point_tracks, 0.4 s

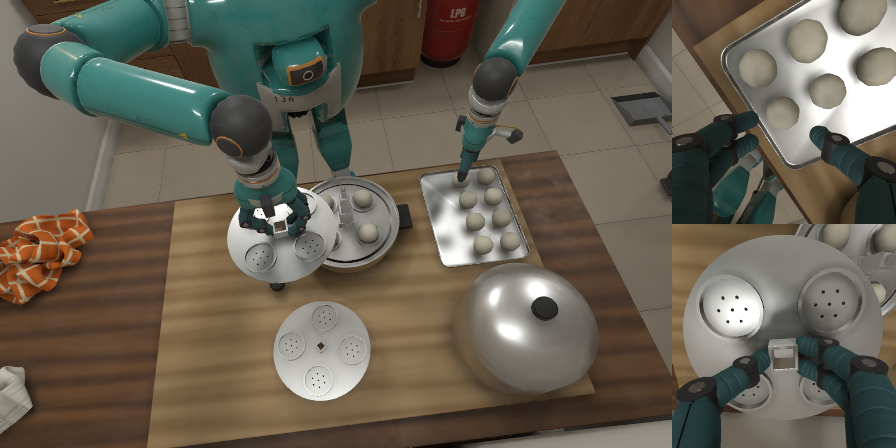R -95 3 671, 7 51 86, 97 -22 5, 20, tips 0 -19 145, 12 18 146, -12 18 146. L 290 -131 888, 7 50 86, -41 80 -44, 46, tips 0 32 145, 12 -31 147, -12 -31 146. Base. Camera 805, -7 -50 -86
0: (263.0, 183.0, 0.568)
1: (267.4, 227.7, 0.670)
2: (290.6, 222.5, 0.672)
3: (0.000, -0.019, 0.145)
4: (0.012, 0.018, 0.146)
5: (-0.012, 0.018, 0.146)
10: (477.7, 126.0, 0.785)
11: (460.9, 175.3, 0.874)
12: (468.6, 153.6, 0.902)
13: (0.000, 0.032, 0.145)
14: (0.012, -0.031, 0.147)
15: (-0.012, -0.031, 0.146)
base: (0.000, 0.000, 0.000)

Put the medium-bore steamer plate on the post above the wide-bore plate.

0: (311.7, 145.2, 0.598)
1: (313.1, 191.6, 0.702)
2: (327.1, 189.2, 0.702)
3: (0.000, -0.005, 0.139)
4: (0.012, 0.006, 0.142)
5: (-0.012, 0.008, 0.142)
10: (477.6, 126.0, 0.785)
11: (460.9, 175.2, 0.874)
12: (468.6, 153.6, 0.902)
13: (0.000, 0.032, 0.146)
